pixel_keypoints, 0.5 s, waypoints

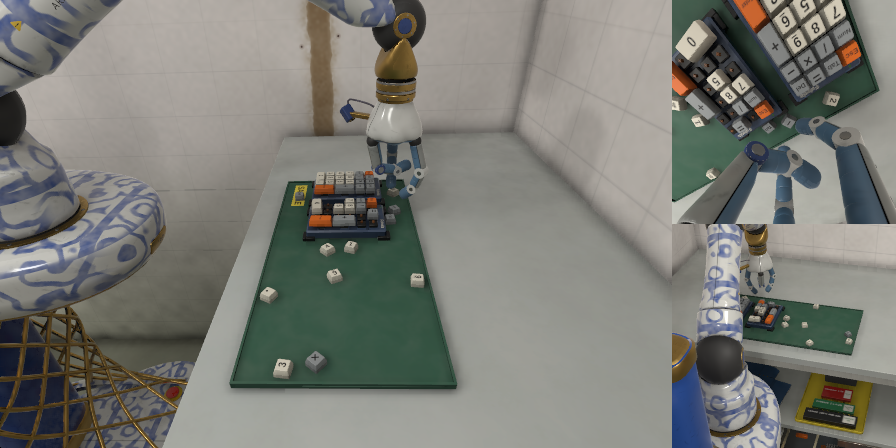R 95 -64 673, 3 85 53, 92 -24 32, 35, tips 0 27 104, 21 12 147, -21 12 146. Base. Camera 372, -3 -84 -54

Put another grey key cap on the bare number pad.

R557348507539455505568445507t500501496i500500500m500500500
